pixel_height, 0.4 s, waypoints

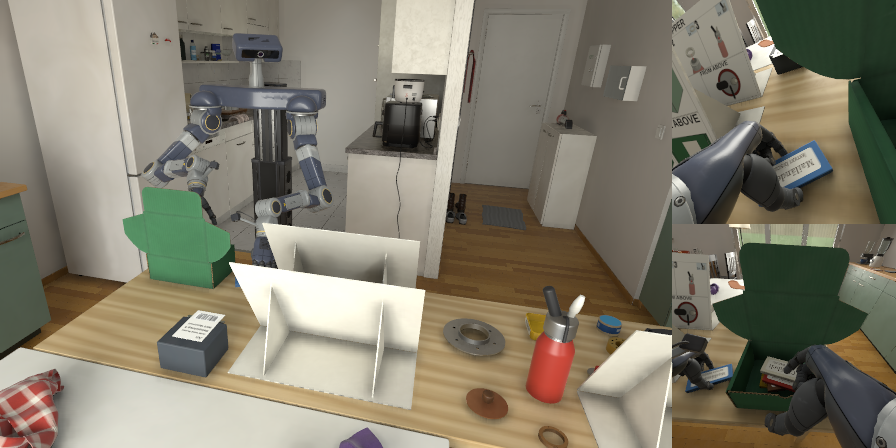R -429 545 1351, 48 84 -26, -47 0 -88, 43, tips 15 7 124, 15 86 125, 6 43 74, -10 40 66, -21 39 59. L -244 672 1213, -21 98 -5, -21 0 98, 34, tips 15 -8 125, 15 -71 126, 6 -44 74, -10 -40 66, -21 -39 60. Base. Camera 687, 1 36 93, 100 -3 0

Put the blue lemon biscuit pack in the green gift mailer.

R204223142500500500499t500501500i500500500m500500500r500500500l500500500 L253272037501500500483t501480498i502518495m500500497r500500497l501500497 B500500500
